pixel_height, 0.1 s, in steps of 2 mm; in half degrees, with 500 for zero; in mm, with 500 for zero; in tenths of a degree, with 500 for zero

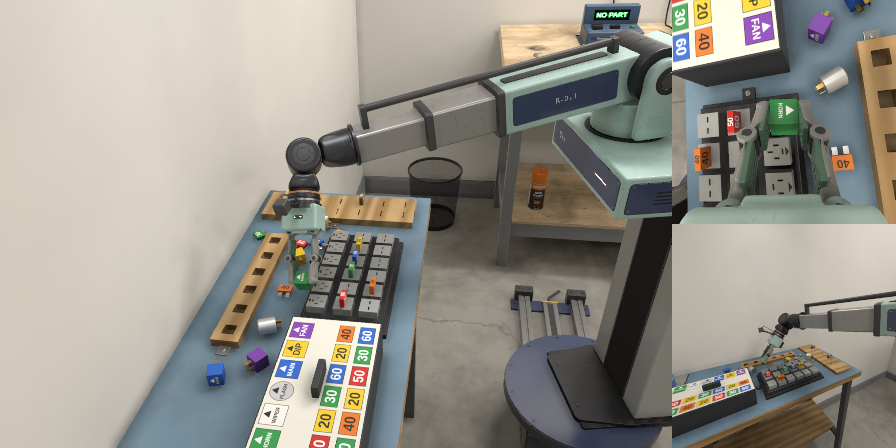R -104 669 854, -5 76 -64, -95 16 26, 27. Base. Camera 1588, -3 54 84, 100 6 0

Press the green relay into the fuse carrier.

R311276459468497520473 B500500500
